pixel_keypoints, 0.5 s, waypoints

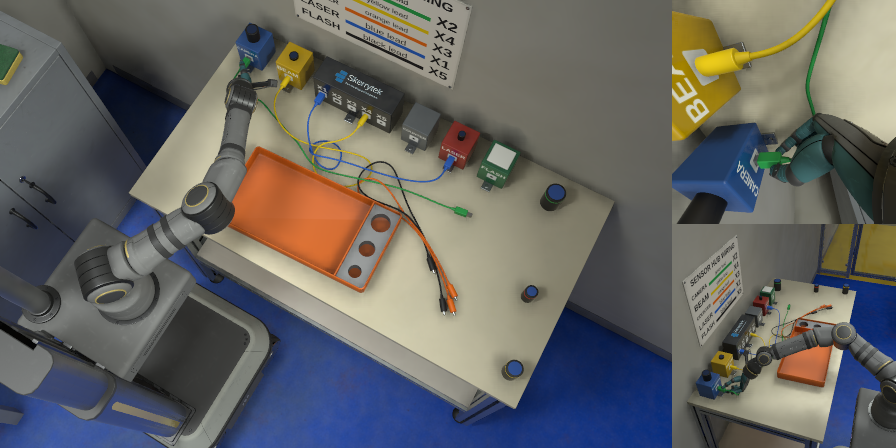R -239 -401 1834, -8 -88 47, -16 47 87, 6, tips 8 26 104, 13 51 106, 6 38 53. Base. Camera 1619, -3 -34 -94

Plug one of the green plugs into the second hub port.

R413326493412264491412277495t504495500i500506499m500499507 B500500500
